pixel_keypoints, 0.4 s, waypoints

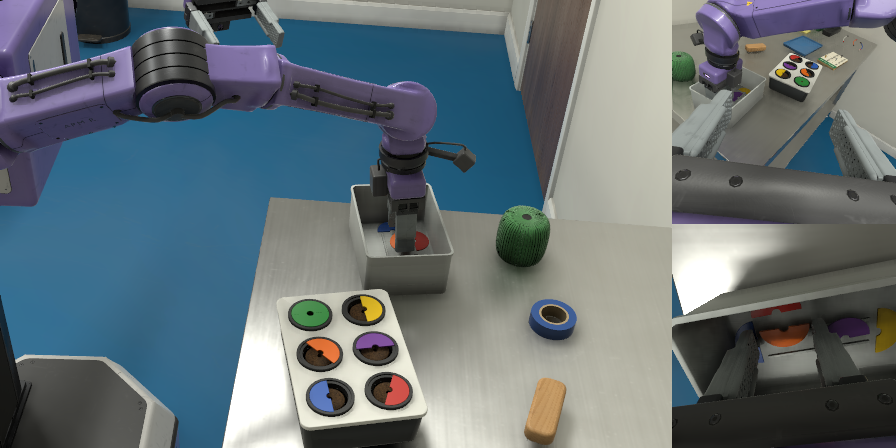R 98 10 1378, 2 79 61, 12 61 -79, 52. L -133 -269 1346, 46 73 -50, -86 23 -46, 94. Camera 869, 5 -79 -61

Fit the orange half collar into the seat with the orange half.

R571410502554487500562532500
